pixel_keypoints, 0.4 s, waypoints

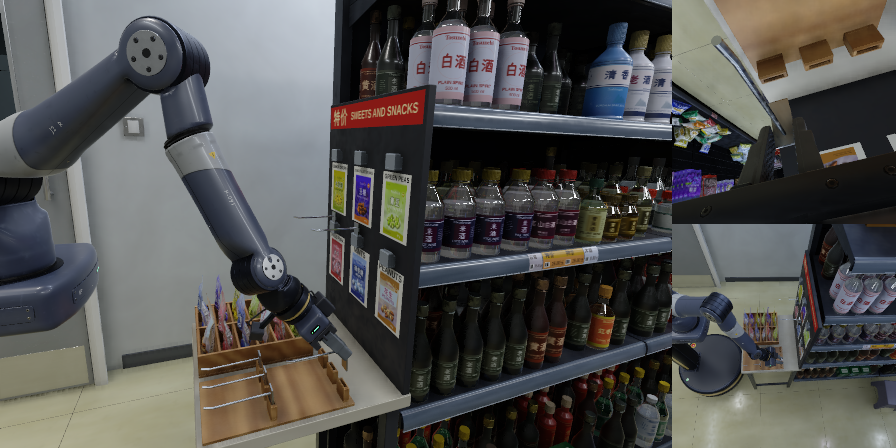R 9 230 664, 59 69 41, -38 -21 90, 21. Camera 1203, 3 -97 -22

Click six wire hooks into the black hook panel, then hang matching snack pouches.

R475489539519563503515559494
